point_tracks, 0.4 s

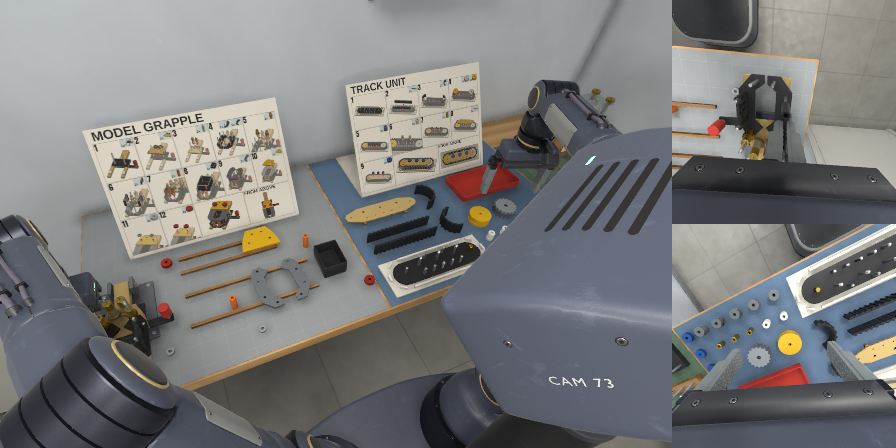R 404 -86 901, -4 68 73, -100 1 -7, 110. L -423 182 651, -4 68 74, -92 26 -29, 3. Base. Camera 749, 4 -68 -73
0: (530.0, 143.3, 0.813)
1: (535.8, 186.0, 0.906)
2: (481.7, 186.4, 0.897)
10: (46.3, 292.5, 0.563)
11: (75.2, 333.8, 0.648)
12: (90.2, 329.1, 0.654)
base: (0.000, 0.000, 0.000)

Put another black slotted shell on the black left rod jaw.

10: (58.2, 305.7, 0.589)
11: (85.2, 343.4, 0.674)
12: (97.8, 339.4, 0.680)
